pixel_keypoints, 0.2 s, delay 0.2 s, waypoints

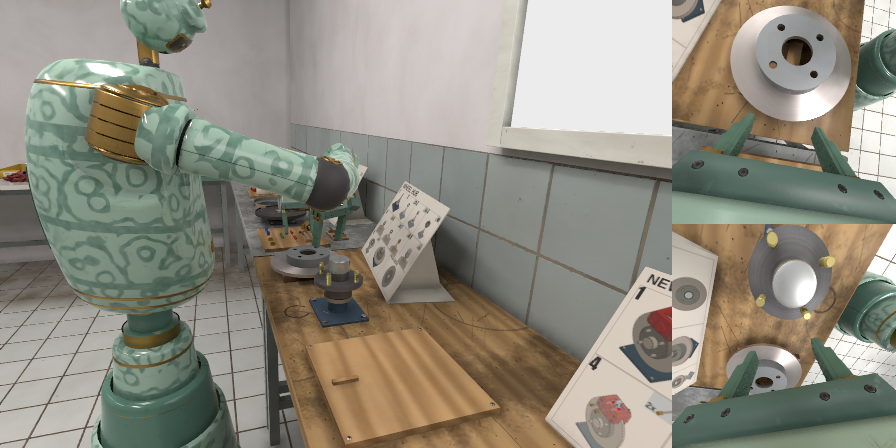R -22 40 1031, -15 91 38, -70 18 -70, 73. L -129 21 1373, 12 97 -20, -96 6 -28, 80. Base. Camera 479, 2 -96 -27

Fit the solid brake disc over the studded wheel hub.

R492471538499521546467529562 L459459500449509500476506500 B500500500
